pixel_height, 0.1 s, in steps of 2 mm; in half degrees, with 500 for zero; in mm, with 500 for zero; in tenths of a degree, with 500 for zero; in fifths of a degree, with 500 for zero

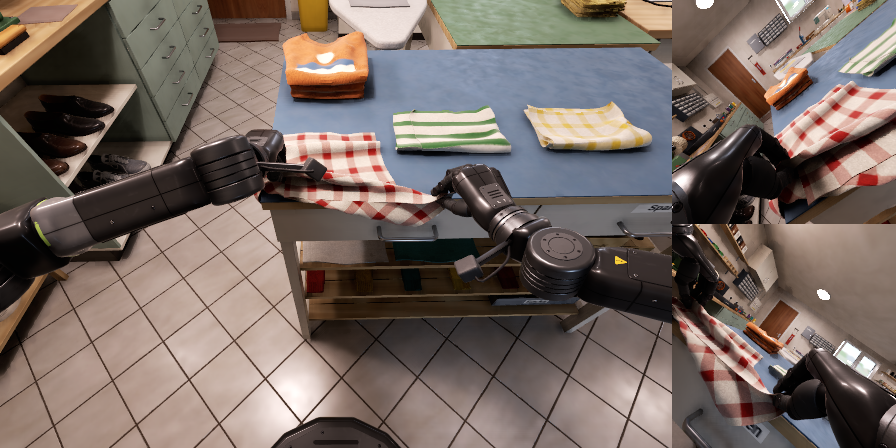R 188 417 398, -22 74 63, -24 -67 70, 0, tips 16 39 125, 22 51 126, 3 49 126, -13 47 122, -28 49 109. L -110 417 450, 1 95 31, -3 31 -95, 0, tips 17 -43 122, 21 -58 125, 4 -58 124, -12 -54 122, -28 -56 110. Base. Head 0 46. Camera 1308, 0 79 62, 100 0 0

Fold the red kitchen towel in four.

R440193445t501517494i498489496m501495498l500500500 L277173445500500500500t500495498i500505498m500500500 B500500500
